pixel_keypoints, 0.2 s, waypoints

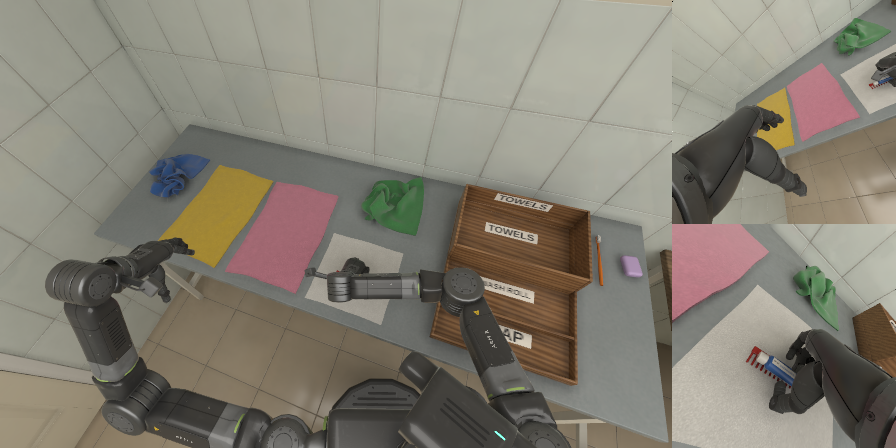R 51 183 1068, 8 54 84, 38 -79 48, 23, tips 17 20 106, 17 73 107, 6 43 74, -10 40 66, -22 39 59. L -365 115 741, 8 53 84, -19 84 -51, 96, tips 15 12 123, 21 -106 124, 4 -106 125, -13 -107 122, -28 -104 102. Base. Camera 1010, -7 -53 -84

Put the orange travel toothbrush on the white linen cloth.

R513554487511589486517568490t500500500i500500500m500500500r500500500l501500499 L312536500330608500352539500
